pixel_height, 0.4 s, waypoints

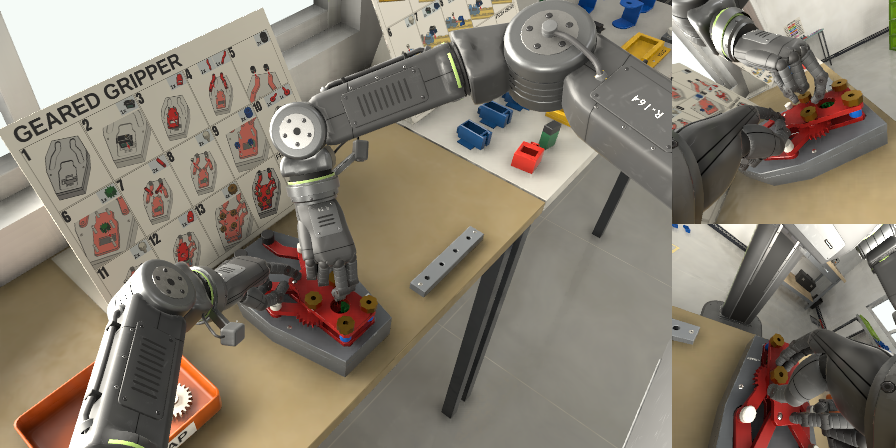R 9 624 501, 0 100 0, 34 0 -94, 26, tips 13 20 104, 20 58 106, 5 59 105, -8 34 55, -18 33 50. L -76 648 470, 33 94 9, -40 22 -89, 0, tips 28 -65 79, 25 -93 102, 5 -34 54, -8 -31 49, -19 -31 46. Base. Camera 701, 1 72 69, 100 -1 0

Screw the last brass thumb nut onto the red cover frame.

R335277077501526500491t500504500i500495500m500495500r500500500l500500500 L270308050499500501500t500499501i498507502m500500500r500500500l500500500 B500500500
